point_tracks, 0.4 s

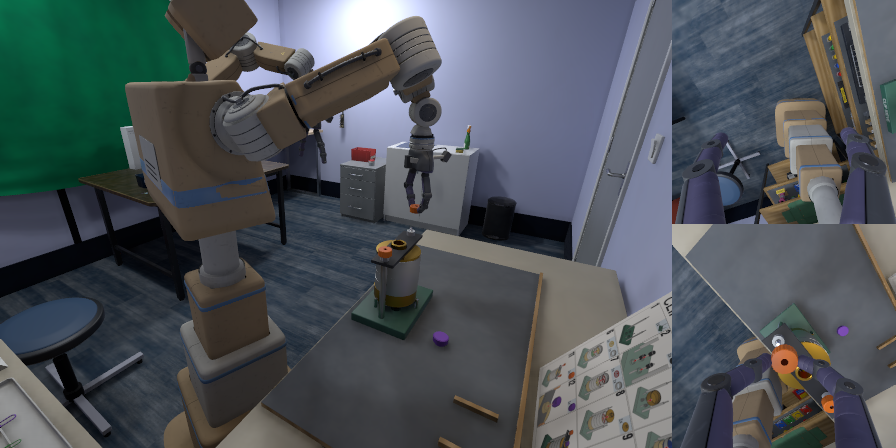R 211 -50 889, 0 92 38, 28 37 -89, 26, tips 0 -21 146, 0 22 146. L -85 -241 1196, 0 92 39, 59 31 -74, 126, tips 0 75 146, 0 -74 147. Base. Camera 590, 0 -92 -38
0: (419.2, 158.9, 0.843)
1: (410.8, 201.5, 0.910)
2: (419.4, 207.0, 0.869)
3: (0.000, -0.021, 0.146)
4: (0.000, 0.022, 0.146)
10: (310.1, 119.9, 1.150)
11: (322.7, 158.5, 1.142)
12: (300.5, 151.9, 1.250)
13: (0.000, 0.075, 0.146)
14: (0.000, -0.074, 0.147)
base: (0.000, 0.000, 0.000)

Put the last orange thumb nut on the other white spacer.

0: (415.6, 164.8, 0.858)
1: (408.6, 207.2, 0.918)
2: (414.9, 211.0, 0.891)
3: (0.000, -0.009, 0.142)
4: (0.000, 0.004, 0.140)
